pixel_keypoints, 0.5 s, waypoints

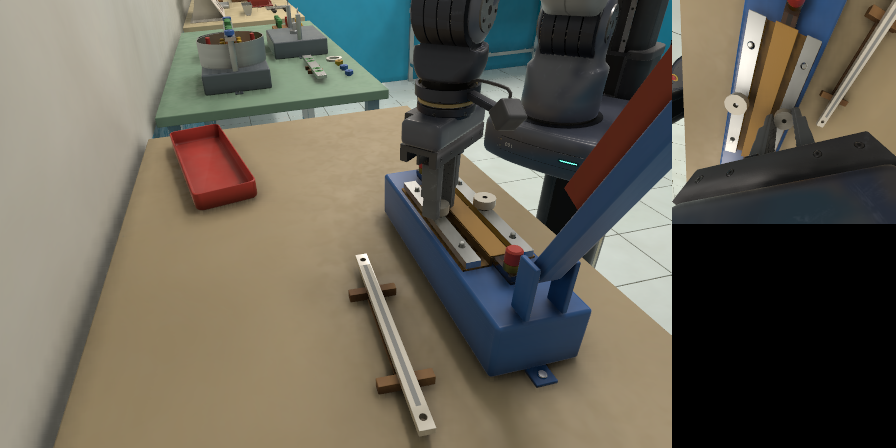R 129 -27 581, 5 84 54, -65 44 -62, 25. Base. Camera 399, -5 -84 -54

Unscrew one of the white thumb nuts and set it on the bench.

R606328499595462489605472510 B500500500
